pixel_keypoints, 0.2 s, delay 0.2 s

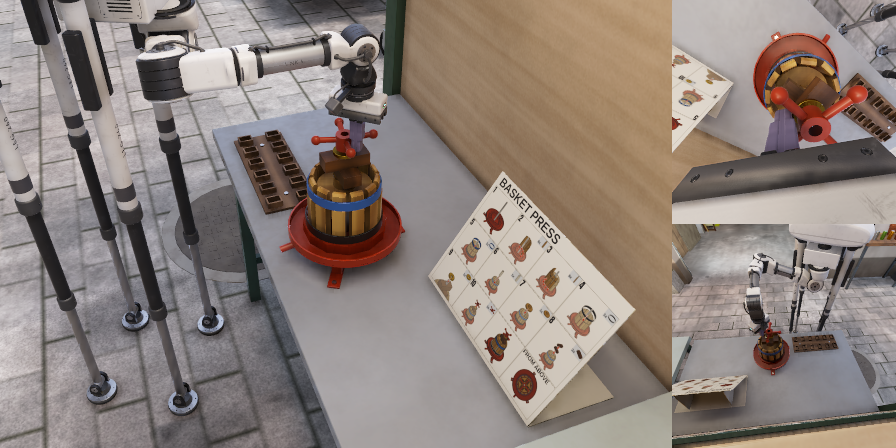R 44 -168 1367, 0 76 65, -93 -24 29, 0. Base. Camera 1798, -1 -77 -64

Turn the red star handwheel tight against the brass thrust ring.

R491300510496377510487374510 B500500500
